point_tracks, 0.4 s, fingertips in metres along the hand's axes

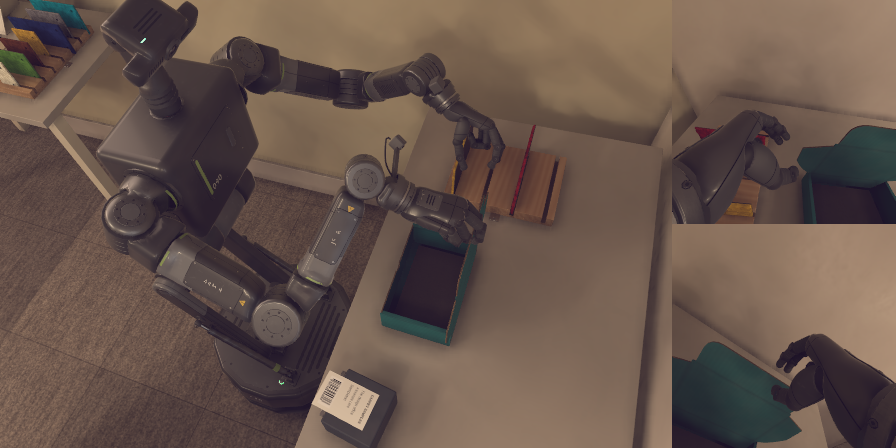R 234 20 1004, 50 59 63, 79 -2 -61, 27, tips 15 26 124, 24 68 125, 6 67 125, -10 40 66, -21 39 59. L 305 -131 1181, 8 98 20, -99 6 12, 42, tips 15 -18 125, 23 -75 126, 7 -76 125, -10 -40 66, -21 -40 60. Base. Camera 1174, -12 -54 -83
0: (437.5, 192.6, 0.929)
1: (451.2, 234.0, 1.018)
2: (475.0, 233.7, 0.990)
3 thumb: (0.015, 0.026, 0.124)
4 index: (0.024, 0.068, 0.125)
5 middle: (0.006, 0.067, 0.125)
6 ring: (-0.010, 0.040, 0.066)
7 little: (-0.021, 0.039, 0.059)
10: (475.0, 105.4, 1.157)
11: (461.9, 163.2, 1.185)
12: (491.4, 161.2, 1.177)
13 thumb: (0.015, -0.018, 0.125)
14 index: (0.023, -0.075, 0.126)
15 middle: (0.007, -0.076, 0.125)
16 ring: (-0.010, -0.040, 0.066)
17 little: (-0.021, -0.040, 0.060)
base: (0.000, 0.000, 0.000)

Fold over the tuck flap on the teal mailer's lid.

0: (441.1, 197.2, 0.937)
1: (456.3, 237.9, 1.024)
2: (475.3, 237.9, 1.001)
3 thumb: (0.015, 0.030, 0.124)
4 index: (0.024, 0.063, 0.125)
5 middle: (0.006, 0.062, 0.125)
10: (475.0, 105.3, 1.157)
11: (461.9, 163.1, 1.185)
12: (491.5, 161.1, 1.177)
13 thumb: (0.015, -0.019, 0.125)
14 index: (0.023, -0.076, 0.126)
17 little: (-0.022, -0.040, 0.059)
